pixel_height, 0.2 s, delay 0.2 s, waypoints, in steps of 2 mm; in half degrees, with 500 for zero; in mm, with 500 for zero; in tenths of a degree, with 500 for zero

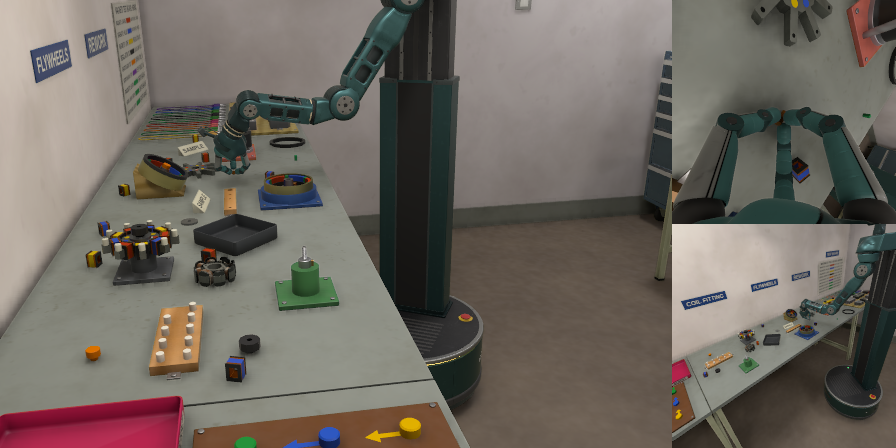R -318 499 1877, -7 80 60, 81 -30 50, 7, tips 0 -13 151, 7 4 150, -12 7 152. Base. Camera 1321, -1 34 94, 100 2 0

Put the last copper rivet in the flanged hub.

R232168410465505497493t500502499i501500500m503498498 B500500500
